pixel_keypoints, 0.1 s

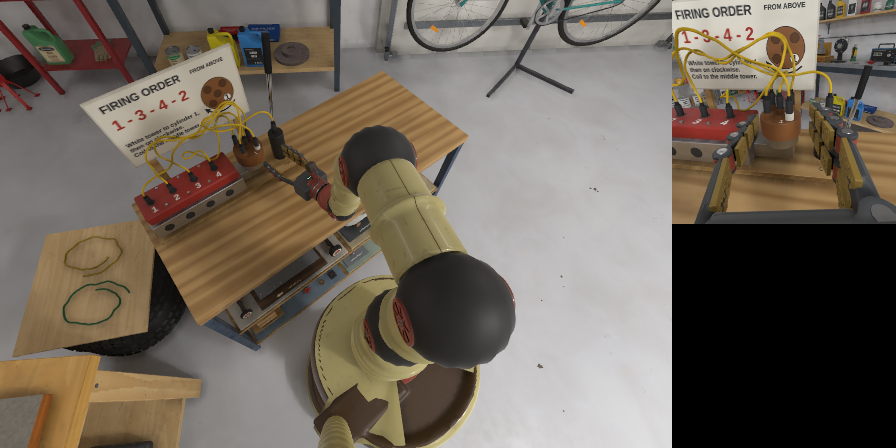R -183 -205 976, -72 -56 41, 69 -64 33, 66. Base. Camera 960, 0 -48 -88

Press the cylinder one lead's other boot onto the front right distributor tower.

R467430501 B500500500
